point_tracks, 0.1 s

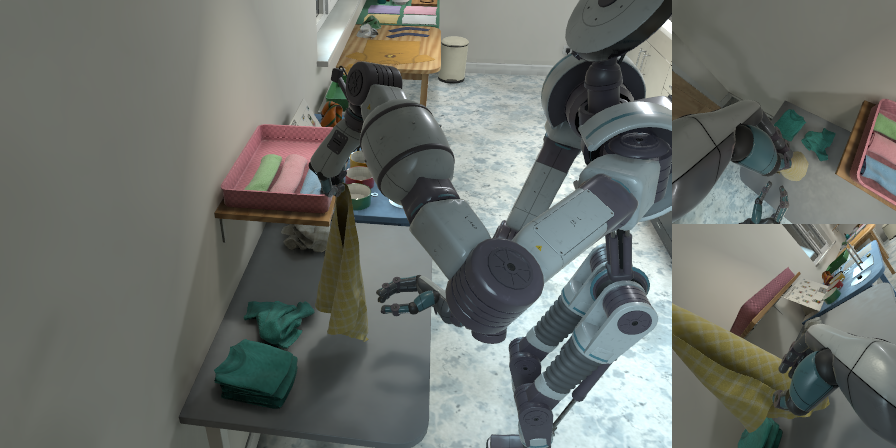R 125 191 1420, -98 22 2, -11 -56 82, 32, tips 22 32 153, 29 84 154, 5 85 154. L 0 -94 1249, 10 44 89, 67 -69 27, 0, tips 21 -51 154, 30 -63 155, 5 -62 154. Base. Camera 1892, -1 -83 -56
0: (432.9, 289.8, 1.418)
1: (387.5, 307.3, 1.398)
2: (383.7, 293.2, 1.441)
3: (0.022, 0.032, 0.153)
4: (0.029, 0.084, 0.154)
5: (0.005, 0.085, 0.154)
10: (328.9, 149.4, 1.143)
11: (338.0, 177.0, 1.252)
12: (331.9, 183.1, 1.247)
13: (0.021, -0.051, 0.154)
14: (0.030, -0.063, 0.155)
15: (0.005, -0.062, 0.154)
base: (0.000, 0.000, 0.000)

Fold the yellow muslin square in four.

0: (432.9, 289.8, 1.418)
1: (387.5, 307.4, 1.398)
2: (383.6, 293.1, 1.441)
13: (0.022, -0.064, 0.149)
14: (0.029, -0.053, 0.152)
15: (0.006, -0.060, 0.153)
